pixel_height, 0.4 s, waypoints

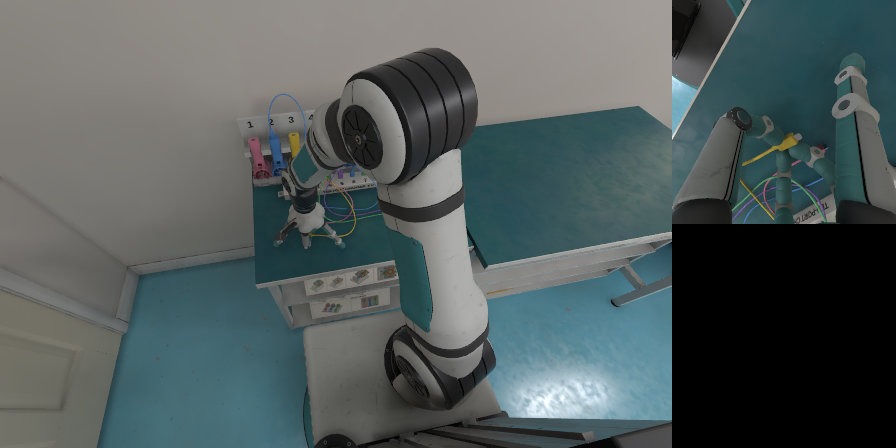R -80 723 448, 0 100 0, 3 0 100, 11, tips 0 -14 131, 96 -31 143, 8 11 132, -8 11 132, -100 -33 140. Base. Head -10 56. Camera 756, 0 83 56, 100 0 0

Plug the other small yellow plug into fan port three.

R306218119521455509489t500510493i504499497m495492494r505491493l500500500 B500500500
